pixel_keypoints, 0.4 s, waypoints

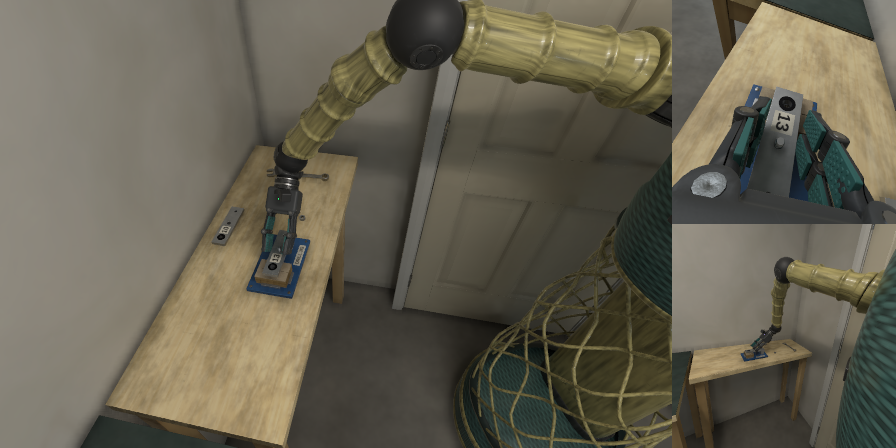R -149 56 962, -15 99 -3, -98 -14 14, 40. Base. Camera 819, -1 -68 -73

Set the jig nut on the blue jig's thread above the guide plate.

R448461498454534498428528500 B500500500
